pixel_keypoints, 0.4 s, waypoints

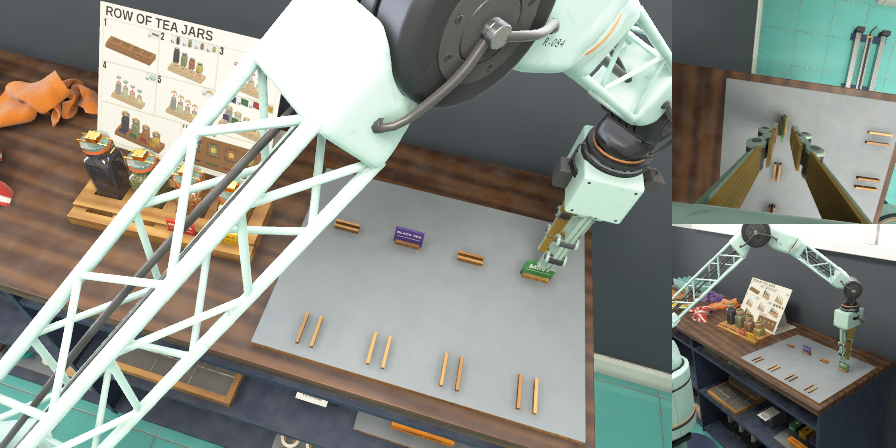R 386 50 923, -4 62 78, -29 74 -60, 26. Base. Camera 1656, 4 -62 -78

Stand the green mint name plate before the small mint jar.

R731496536705542532704571532 B500500500
